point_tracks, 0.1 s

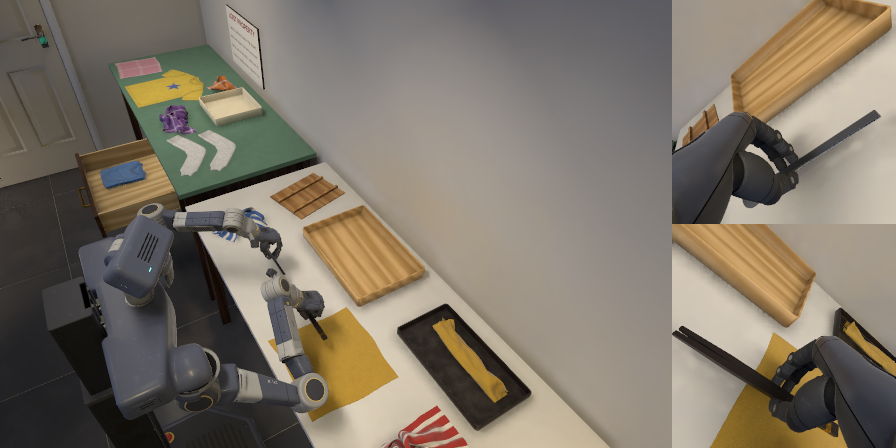R -85 299 1583, 0 75 66, 86 -33 38, 11, tips 15 32 124, 24 57 125, 6 58 126, -10 43 56, -22 42 51. L -234 114 1763, 0 75 66, -86 34 -38, 5, tips 16 -35 124, 25 -55 126, 6 -56 125, -10 -42 56, -22 -42 51. Base. Camera 2159, 0 -75 -66
0: (308.0, 289.5, 1.504)
1: (305.1, 315.3, 1.577)
2: (313.4, 311.5, 1.589)
3: (0.015, 0.032, 0.124)
4: (0.024, 0.057, 0.125)
5: (0.006, 0.058, 0.126)
6: (-0.010, 0.043, 0.056)
7: (-0.022, 0.042, 0.051)
10: (268.3, 229.8, 1.684)
11: (268.2, 255.2, 1.758)
12: (274.4, 252.8, 1.768)
13: (0.016, -0.035, 0.124)
14: (0.025, -0.055, 0.126)
15: (0.006, -0.056, 0.125)
16: (-0.010, -0.042, 0.056)
17: (-0.022, -0.042, 0.051)
base: (0.000, 0.000, 0.000)

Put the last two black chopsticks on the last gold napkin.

0: (308.2, 289.6, 1.504)
1: (306.8, 314.7, 1.579)
2: (312.1, 312.3, 1.587)
3: (0.017, 0.048, 0.119)
4: (0.022, 0.049, 0.122)
5: (0.006, 0.052, 0.123)
7: (-0.021, 0.041, 0.051)
10: (268.4, 229.9, 1.683)
11: (269.0, 255.0, 1.759)
12: (273.9, 253.1, 1.767)
13: (0.017, -0.050, 0.119)
14: (0.022, -0.046, 0.123)
15: (0.006, -0.048, 0.122)
16: (-0.011, -0.043, 0.056)
17: (-0.021, -0.042, 0.051)
base: (-0.002, -0.004, 0.000)
